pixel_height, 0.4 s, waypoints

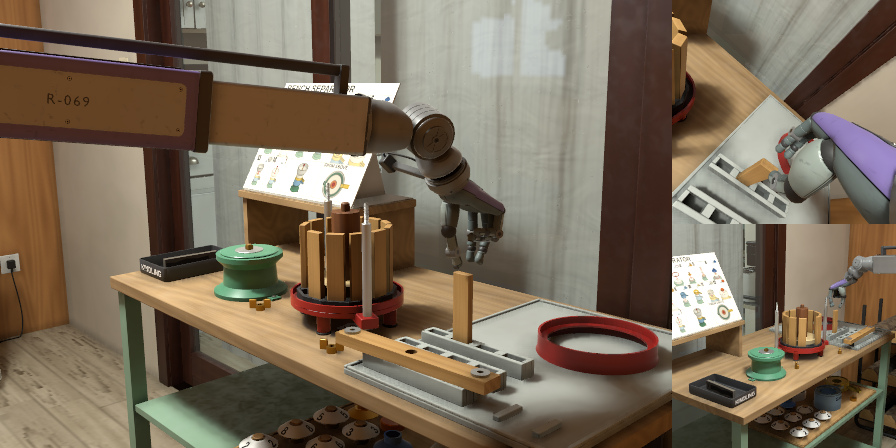R 195 286 1138, 0 100 0, 76 0 65, 26, tips 15 27 122, 24 68 123, 6 68 123, -9 32 79, -18 32 70. Base. Camera 456, 0 20 98, 100 2 0

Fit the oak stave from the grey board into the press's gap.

R463280133501496499500t500500500i500501500m500500500r500499499l500500500 B500500500
